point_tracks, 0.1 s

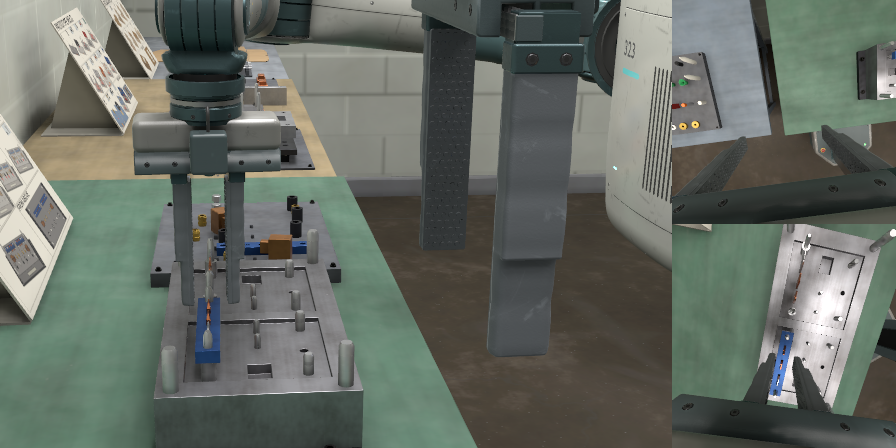R -119 61 920, -1 96 30, 99 -4 16, 30. L 68 22 471, -1 96 29, -12 -29 95, 128. Base. Camera 435, 1 -96 -29
0: (206.4, 164.5, 0.885)
1: (182.6, 289.1, 0.916)
2: (236.1, 286.6, 0.924)
10: (489.0, 16.0, 0.435)
11: (440.2, 223.5, 0.541)
12: (521.0, 329.2, 0.401)
base: (0.000, 0.000, 0.000)

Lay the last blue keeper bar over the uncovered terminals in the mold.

0: (216.8, 131.5, 0.927)
1: (194.4, 253.2, 0.954)
2: (244.1, 248.2, 0.971)
10: (488.9, 15.2, 0.436)
11: (440.2, 223.0, 0.541)
12: (521.0, 327.8, 0.401)
